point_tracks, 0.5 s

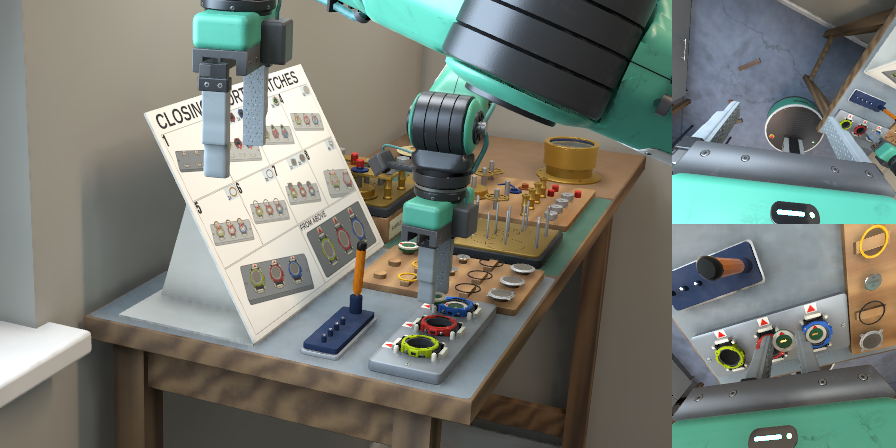R 121 79 1377, -4 95 31, 49 -25 83, 30. L -87 -68 982, -4 95 30, 19 -29 94, 110. Base. Camera 545, 4 -95 -30
0: (439.3, 194.2, 1.340)
1: (424.1, 293.4, 1.356)
2: (440.9, 281.5, 1.397)
10: (237.4, 7.8, 0.945)
11: (254.5, 130.0, 1.043)
12: (214.2, 163.3, 0.921)
base: (0.000, 0.000, 0.000)

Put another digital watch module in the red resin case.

0: (445.9, 208.2, 1.314)
1: (430.4, 308.9, 1.331)
2: (446.3, 297.2, 1.370)
10: (237.8, 8.2, 0.945)
11: (254.7, 130.4, 1.042)
12: (214.5, 163.7, 0.920)
